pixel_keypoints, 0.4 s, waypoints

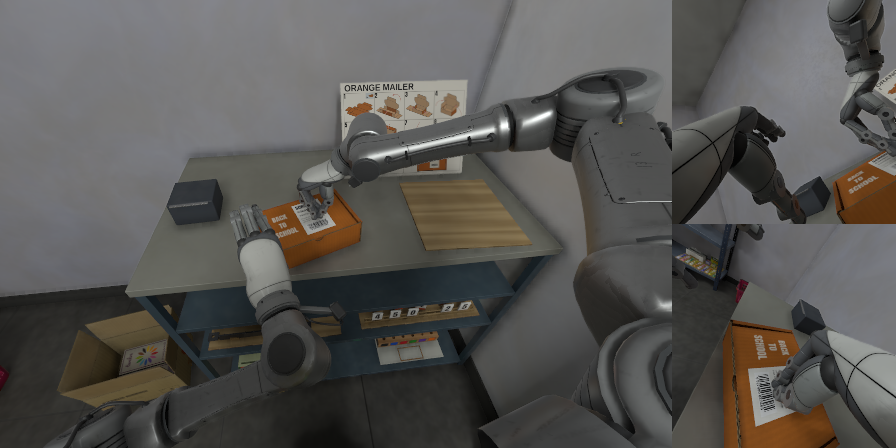R -48 -28 701, 0 72 69, -98 -15 15, 0, tips 17 43 133, 25 54 136, 6 54 135, -11 55 131. L -144 32 536, -40 -20 89, 21 93 31, 104, tips 9 10 133, 25 -111 135, 6 -112 136, -12 -111 132. Base. Head -19 43. Camera 1402, 0 -72 -69

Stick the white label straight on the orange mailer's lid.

R480436508486496507478494507t501501500i500502500m501500500r500499500 L436554497433567498414479497t500500500i500499499m500499500r500498500 B500500500 E501500
